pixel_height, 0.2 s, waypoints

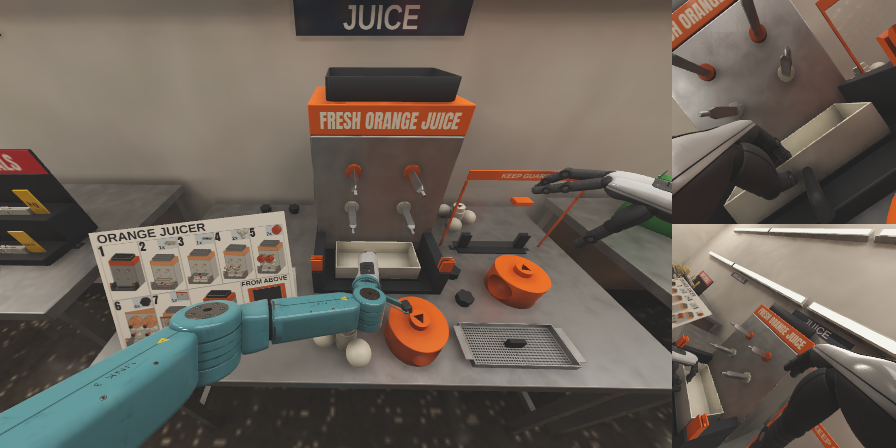R 412 250 332, -35 82 46, -50 -57 65, 96, tips 15 -12 123, 21 106 124, 4 106 125. L 101 533 431, 14 86 49, 4 49 -87, 0, tips 16 -40 123, 23 -54 125, 6 -54 125. Base. Head 1 39. Camera 595, 0 63 77, 100 0 0

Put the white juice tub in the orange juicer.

R560214345500500500500t500500500 L369270060495500500500t501488496i499507497m500507496 B500500500
